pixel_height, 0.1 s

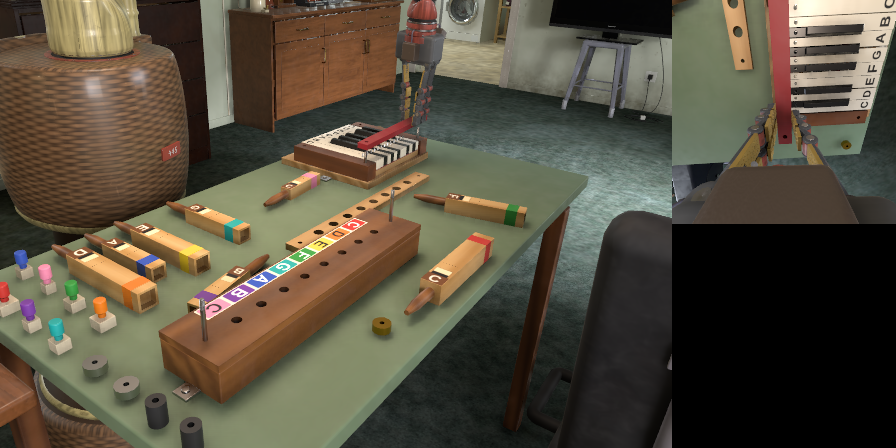R 184 352 1285, -1 100 5, -80 -3 60, 23. Base. Camera 468, 1 44 90, 100 -3 0

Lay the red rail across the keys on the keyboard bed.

R412114114500500500490 B500500500
